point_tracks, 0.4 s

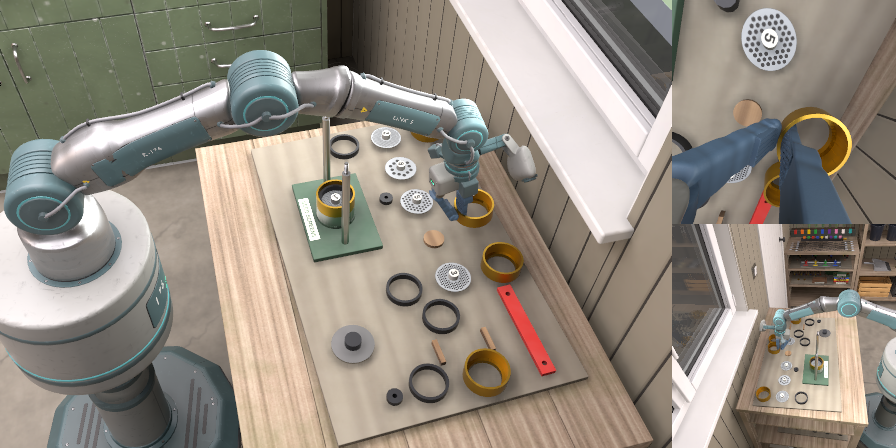R 255 -24 1464, 10 61 78, 93 -33 13, 6. Base. Camera 1182, 0 -64 -77
0: (459.6, 172.9, 1.370)
1: (451.9, 213.4, 1.462)
2: (463.3, 209.3, 1.466)
base: (0.000, 0.000, 0.000)

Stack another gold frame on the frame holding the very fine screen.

0: (416.6, 145.9, 1.339)
1: (413.2, 188.5, 1.432)
2: (422.4, 185.4, 1.434)
